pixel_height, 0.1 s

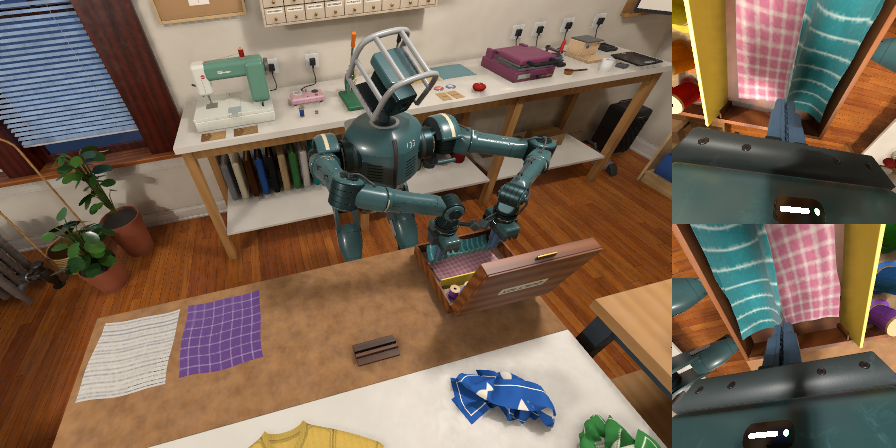R 285 801 665, 0 100 0, 24 0 -97, 2. L 473 802 708, 2 100 0, -24 0 97, 2. Base. Camera 864, -4 69 72, 100 6 0

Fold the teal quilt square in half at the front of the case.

R438260050500500500503 L492248049500500500498 B500500500
